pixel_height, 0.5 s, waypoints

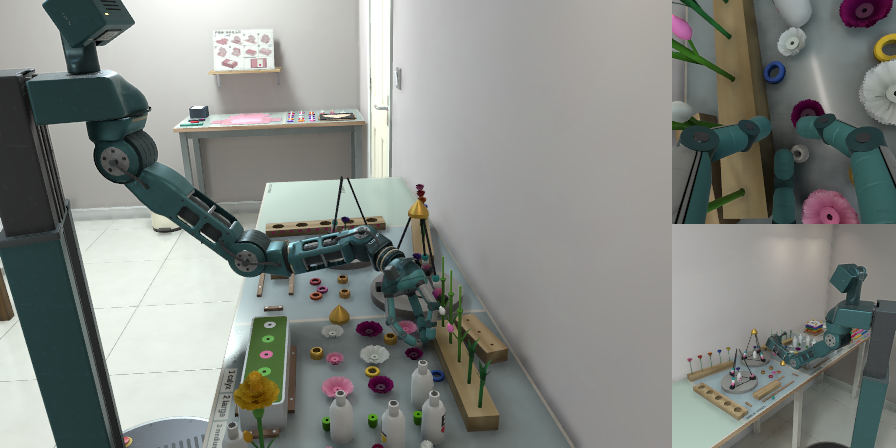R 152 584 873, 25 73 -64, -61 63 48, 27, tips 0 -22 153, 19 11 152, -19 11 152. Base. Camera 620, -1 36 93, 100 3 0

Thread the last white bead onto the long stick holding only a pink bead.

R408337033528534503501t500500500i500500500m500500500 B500500500
